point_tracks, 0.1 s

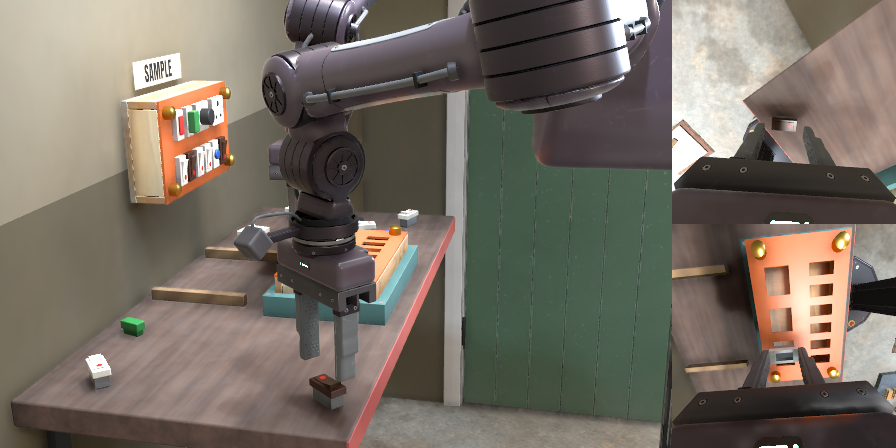R -28 6 1173, 3 96 28, 96 4 -26, 39. L -9 139 881, 2 96 28, -58 -21 78, 54. Base. Camera 432, -3 -96 -28
0: (310.9, 142.4, 1.139)
1: (294.2, 226.7, 1.181)
2: (335.2, 228.6, 1.165)
10: (323.1, 246.3, 0.847)
11: (306.2, 344.3, 0.910)
12: (347.3, 368.4, 0.852)
base: (0.000, 0.000, 0.000)

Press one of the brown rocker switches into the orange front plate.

0: (311.3, 145.7, 1.141)
1: (298.0, 229.9, 1.181)
2: (332.1, 231.5, 1.169)
10: (322.6, 251.7, 0.849)
11: (305.7, 349.2, 0.912)
12: (347.2, 373.4, 0.854)
